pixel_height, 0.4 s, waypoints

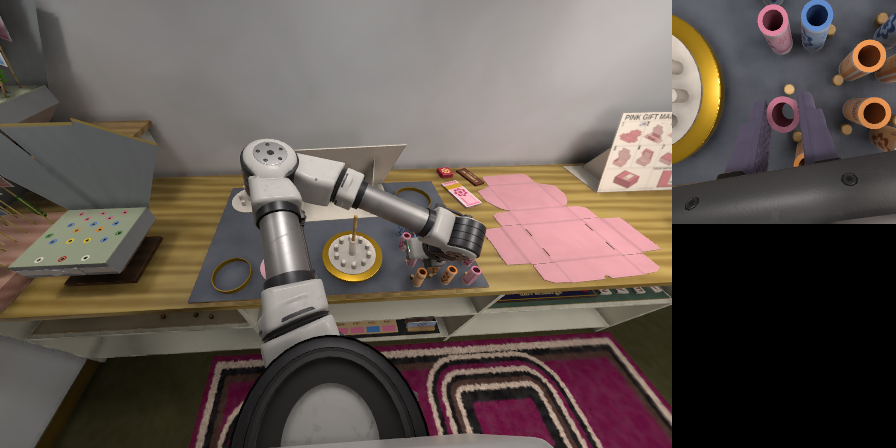R 222 517 359, -3 88 47, 100 0 8, 23. Base. Head -3 48. Camera 614, 0 74 67, 100 0 0

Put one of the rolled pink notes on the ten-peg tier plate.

R387229139500445500497 B500500500
